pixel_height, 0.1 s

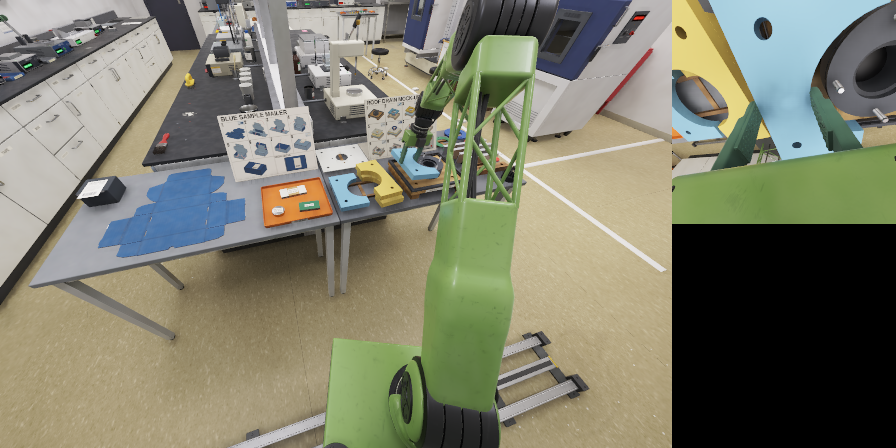R 330 582 894, -10 100 -2, 96 10 27, 62. Base. Head 5 49. Camera 704, 0 75 66, 100 0 0

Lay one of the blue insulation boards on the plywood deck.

R408160123500500500490 B500500500
